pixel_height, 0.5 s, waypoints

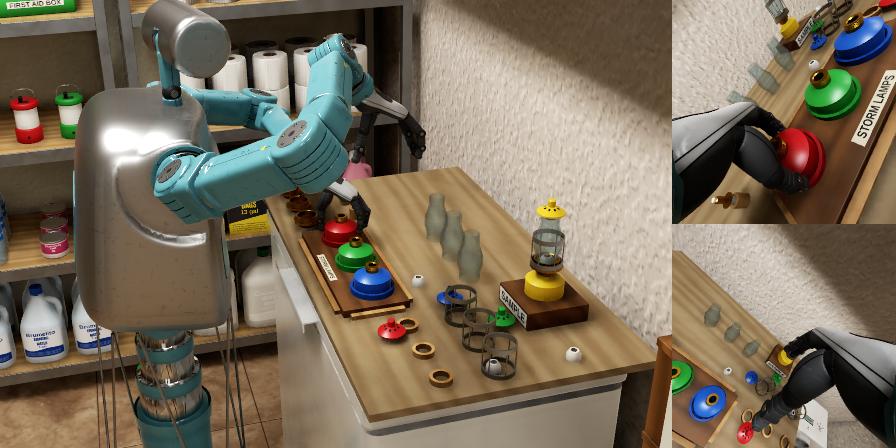R 81 611 1556, 0 100 0, 97 0 26, 96, tips 15 -12 123, 21 106 124, 4 106 125. L -8 889 1815, 0 100 0, -99 0 15, 69, tips 14 -3 124, 21 -88 126, 4 -88 125. Base. Camera 957, -1 44 90, 100 2 0

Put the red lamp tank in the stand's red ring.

R385153347t500500500i500500500m500500500 L341227067500500500506t500504500i500498500m500497500 B500500500
